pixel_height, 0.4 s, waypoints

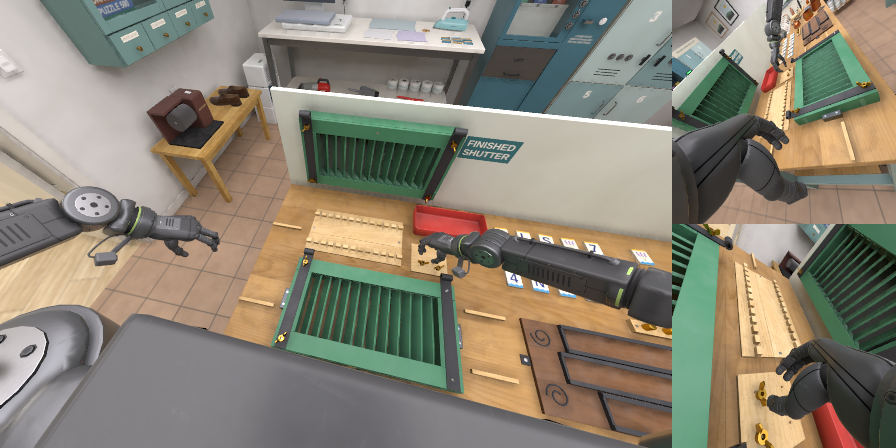R 284 620 315, 0 100 -1, -58 0 81, 27, tips 12 20 104, 20 59 106, 5 59 105, -8 33 56, -18 33 50. L -329 477 259, 0 100 0, -95 0 -31, 53, tips 13 -6 104, 20 -72 105, 6 -72 105, -8 -34 55, -18 -33 50. Base. Camera 688, 0 82 57, 100 0 0

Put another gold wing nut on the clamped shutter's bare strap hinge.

R426257050500500499500t500499500i500500499m500499500r500500500l500500500 L198249211500500500501t500500500i500500500m500500500r500500500l500500499 B500500500
